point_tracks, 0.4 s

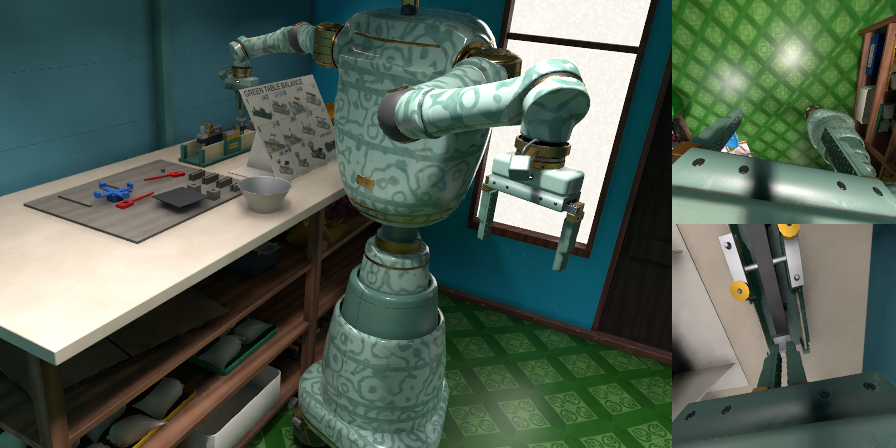R -330 -395 2070, -7 91 40, -88 -24 40, 9. L 260 30 829, -7 92 39, -67 -33 66, 110. Base. Camera 603, 7 -92 -39
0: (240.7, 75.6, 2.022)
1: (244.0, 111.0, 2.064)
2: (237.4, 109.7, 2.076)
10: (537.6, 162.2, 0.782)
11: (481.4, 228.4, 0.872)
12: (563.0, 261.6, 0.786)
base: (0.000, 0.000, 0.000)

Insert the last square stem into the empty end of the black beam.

0: (240.8, 78.7, 2.026)
1: (243.1, 113.7, 2.070)
2: (238.4, 112.8, 2.078)
10: (537.7, 162.5, 0.782)
11: (481.5, 228.6, 0.872)
12: (563.1, 261.9, 0.786)
